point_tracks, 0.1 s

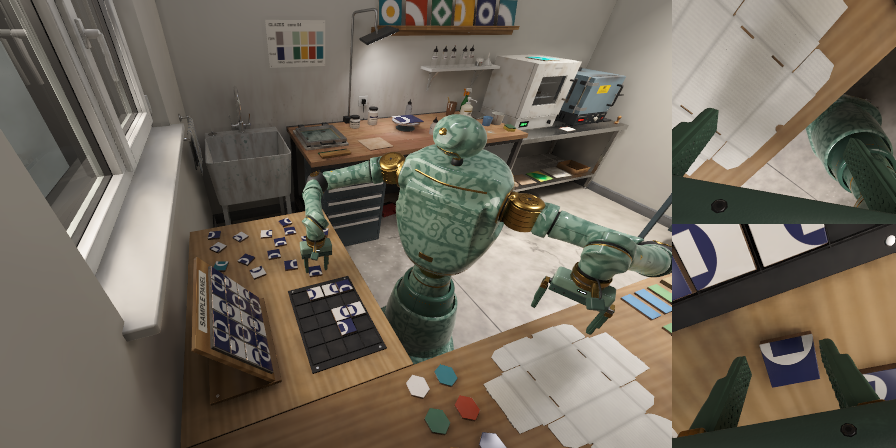R -74 166 1142, -2 81 58, -97 12 -21, 61. L 567 228 754, -2 81 59, -77 -39 51, 110. Base. Camera 847, 2 -81 -59
0: (314.9, 242.3, 1.072)
1: (325.8, 265.2, 1.151)
2: (304.9, 268.4, 1.134)
10: (585.3, 280.7, 0.683)
11: (532.4, 300.4, 0.787)
12: (592.2, 328.6, 0.721)
base: (0.000, 0.000, 0.000)

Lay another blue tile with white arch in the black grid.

0: (313.2, 241.3, 1.086)
1: (324.2, 263.8, 1.165)
2: (303.5, 266.9, 1.149)
10: (585.3, 280.8, 0.683)
11: (532.4, 300.6, 0.787)
12: (592.3, 328.8, 0.720)
